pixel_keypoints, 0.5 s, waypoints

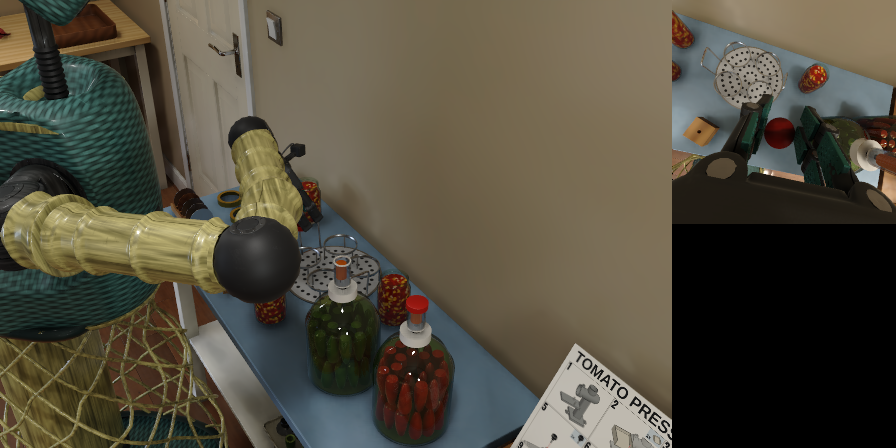R -67 -23 1560, 41 61 68, 50 47 -73, 39. Camera 1911, -2 -83 -56

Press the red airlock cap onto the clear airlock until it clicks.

R462443431490494428497513428
